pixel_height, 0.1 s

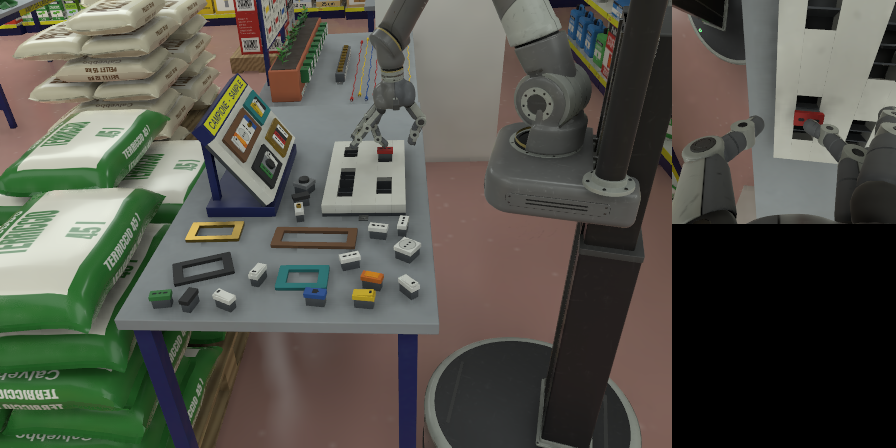R 126 686 1461, 6 100 0, -100 6 8, 53, tips 0 -39 175, 30 121 160, 0 37 178, -30 121 160. Base. Camera 773, -4 55 84, 100 7 0

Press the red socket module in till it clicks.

R397142078500500500501i500503498m500500500r500503498 B500500500
